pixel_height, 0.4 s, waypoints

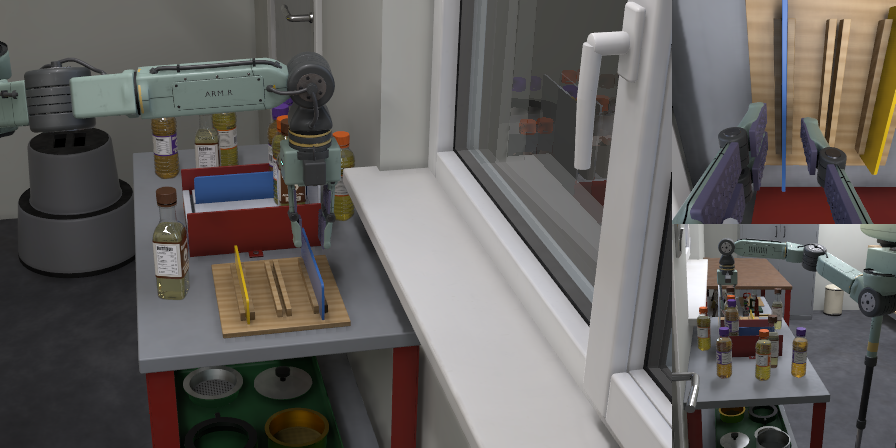R -41 715 1459, -1 100 0, -98 0 -18, 28. Base. Camera 816, 0 43 90, 100 0 0

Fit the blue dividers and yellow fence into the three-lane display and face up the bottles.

R309248074500500499500 B500500500
